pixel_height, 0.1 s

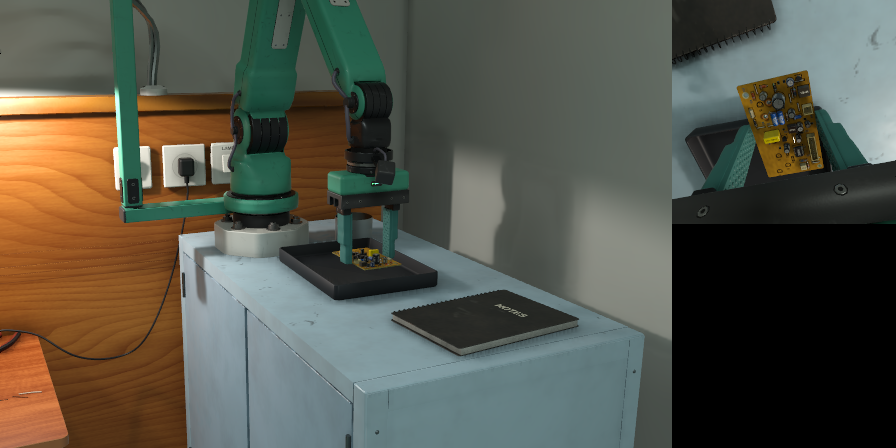R 48 307 1120, 0 100 0, -90 0 -44, 60. Camera 380, 0 23 97, 100 -1 0

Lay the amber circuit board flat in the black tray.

R364244066501502500495
